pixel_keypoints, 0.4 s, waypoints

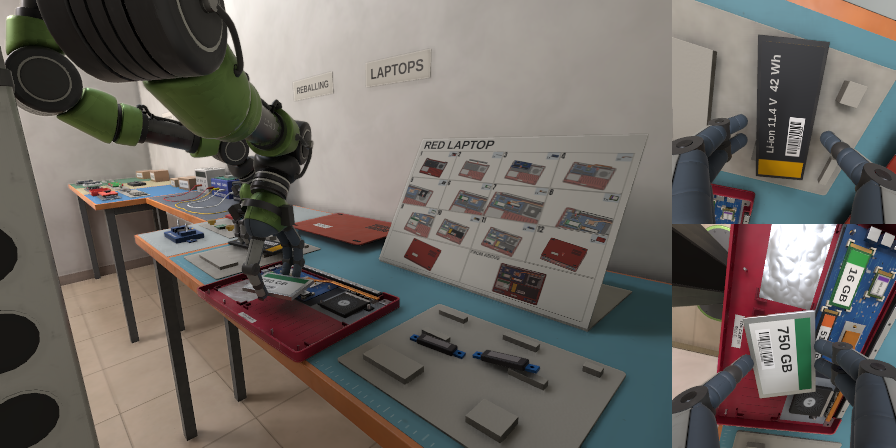R -100 94 631, 8 95 31, 46 -31 84, 65, tips 0 -41 145, 12 40 147, -12 41 147. L -196 27 960, 4 97 22, 62 -20 76, 79, tips 0 49 146, 12 -47 147, -12 -48 147. Base. Camera 1089, -5 -97 -24

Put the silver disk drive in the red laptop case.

R400479608393582618425563574t500511499i500490499m500490499 L420446501439508503408522497t500500500i500500500m500500500 B500500500
